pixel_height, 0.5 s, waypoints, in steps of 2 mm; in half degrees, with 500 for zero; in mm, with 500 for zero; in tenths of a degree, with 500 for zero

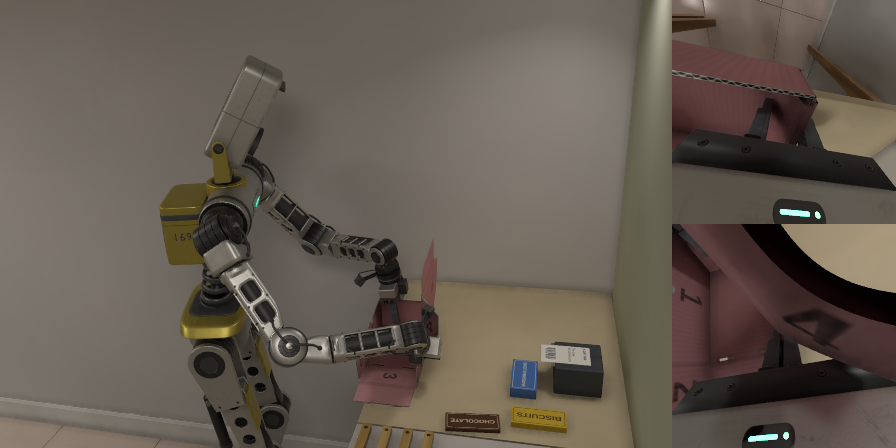R 155 1052 1581, 17 70 69, 96 3 -26, 2. L 110 1065 1806, 16 99 5, 26 -9 96, 32. Base. Camera 1897, -2 39 92, 100 6 0

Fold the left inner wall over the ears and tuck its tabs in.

R421355419499500500498 L397315412503500500474 B500500500
